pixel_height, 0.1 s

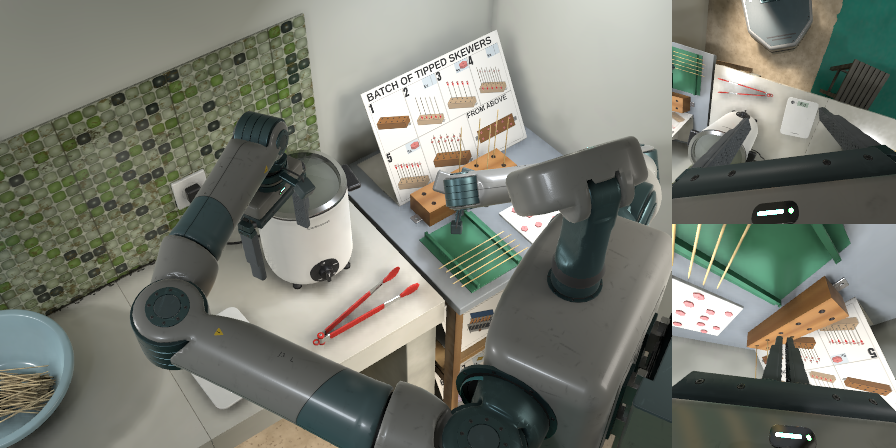R 202 1415 1402, 13 67 73, -93 -17 33, 7. L -182 1107 971, 0 100 0, -53 0 -85, 128. Base. Camera 1518, -6 74 68, 100 8 0

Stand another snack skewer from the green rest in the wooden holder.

R468201086466518520502 L281245411 B500500500
